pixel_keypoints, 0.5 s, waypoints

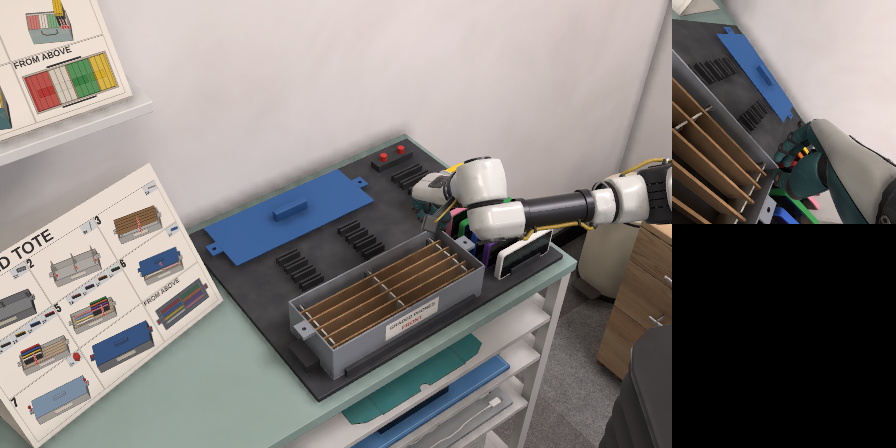R 182 -3 1440, 16 57 81, -67 -54 52, 9, tips 15 35 124, 23 58 125, 6 59 125, -10 40 66, -21 40 59. Base. Camera 1106, -1 -75 -67

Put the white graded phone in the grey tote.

R597435497608502496594487498t500501499i500499500r500501499l499500499 B431550442
